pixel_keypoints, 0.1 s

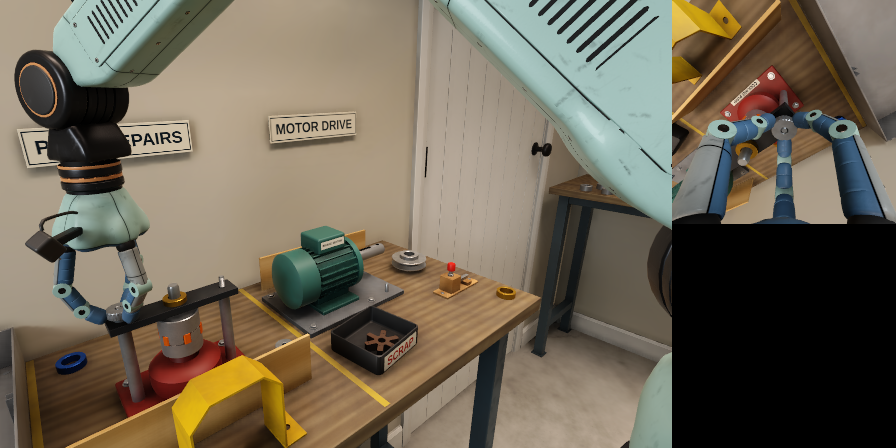R -266 102 473, 1 95 31, -87 -15 47, 23, tips 0 -20 146, 18 9 146, -16 10 145. Base. Camera 390, -2 -95 -31

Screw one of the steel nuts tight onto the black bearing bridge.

R264482501285628498283614503t500516492i478489487m519488488 B500500500
